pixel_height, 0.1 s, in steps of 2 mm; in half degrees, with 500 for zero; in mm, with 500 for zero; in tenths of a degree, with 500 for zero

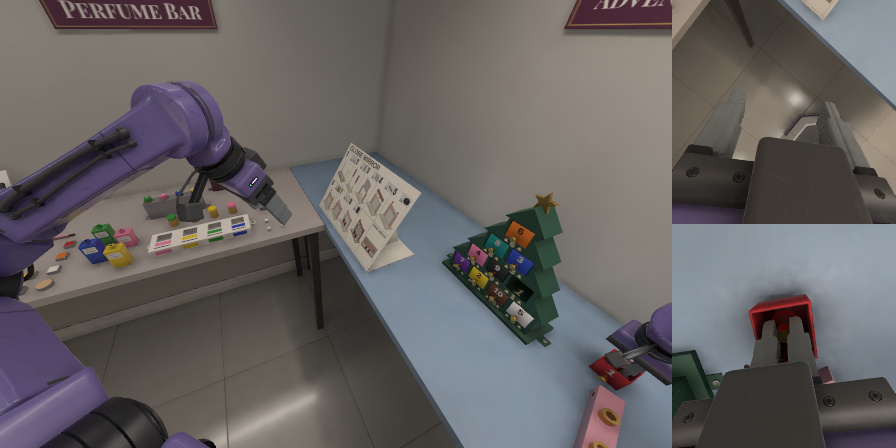R 626 578 224, 23 97 10, 39 0 -92, 12. L -129 269 387, 28 88 37, 80 0 -60, 72. Base. Camera 1469, 0 62 78, 100 0 0

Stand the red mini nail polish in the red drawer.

R620365445500500500515 L268207600 B500500500
